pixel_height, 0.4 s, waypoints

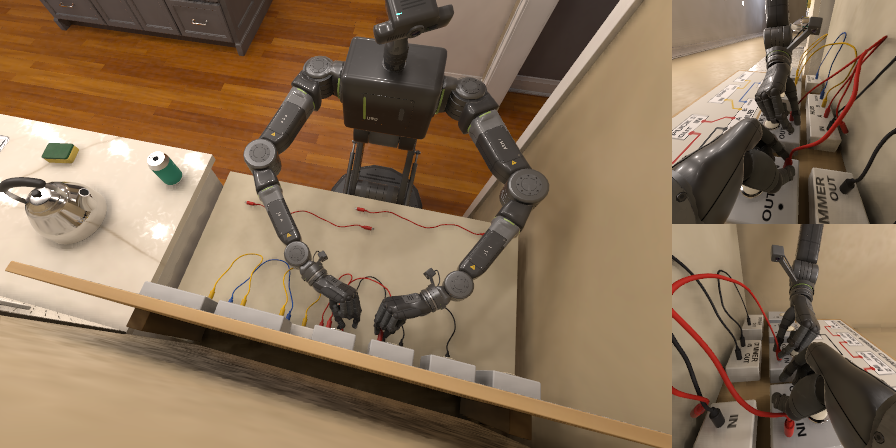R -5 884 110, 15 47 -87, 91 -40 -6, 9, tips 15 30 124, 16 64 126, 7 44 74, -10 40 66, -22 39 59. L 81 878 88, -47 55 -69, 87 42 -25, 1, tips 15 -35 124, 16 -58 126, 6 -44 72, -10 -40 63, -21 -39 57. Base. Camera 1013, -4 91 41, 100 4 0

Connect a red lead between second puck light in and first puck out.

R347322129500500500501t500499500i500500500m499500500r500499500l501500500 L381326134500500500499t501489497i502510497m500500495r500500495l500500497 B500500500
